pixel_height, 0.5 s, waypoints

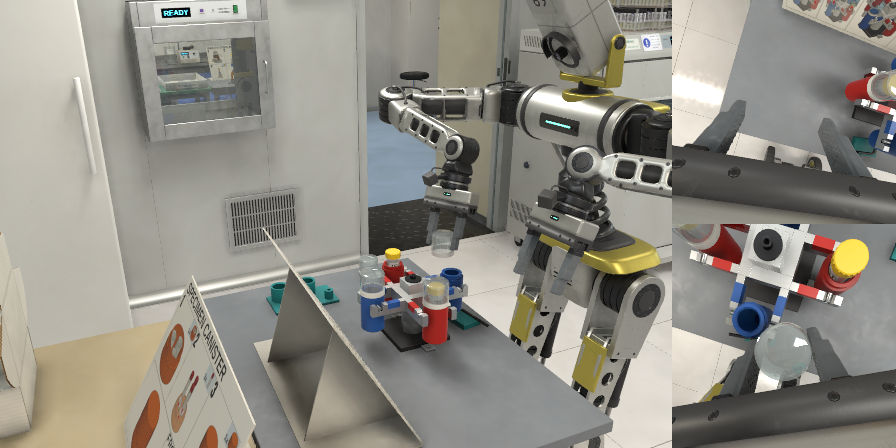R 220 545 1272, -22 94 -28, -79 0 62, 50. L 339 489 972, -38 91 -18, -44 0 90, 80. Base. Camera 722, -1 36 93, 100 3 0

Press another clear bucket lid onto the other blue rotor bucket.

R451256165499500500489 L538276232
